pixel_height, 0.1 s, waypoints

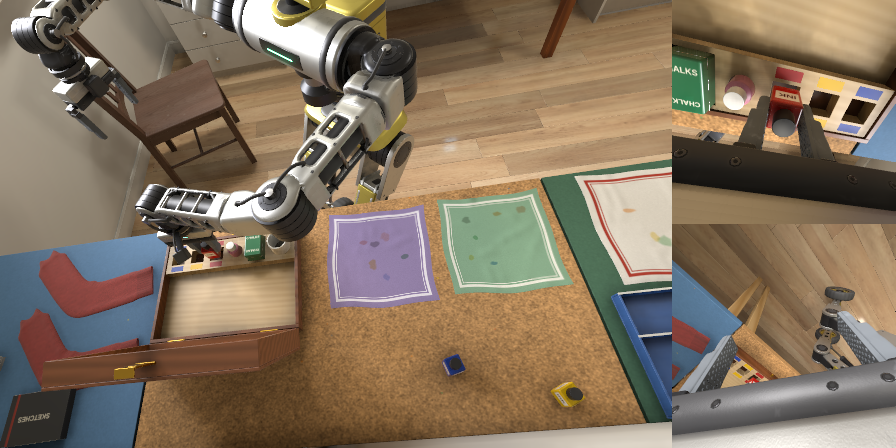R -623 523 630, 0 100 0, 40 0 92, 110. L -431 715 352, -1 100 0, -100 -1 -7, 31. Base. Camera 793, -14 87 47, 99 16 0

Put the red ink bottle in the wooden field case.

R116115270 L210249064500500500491 B501500500
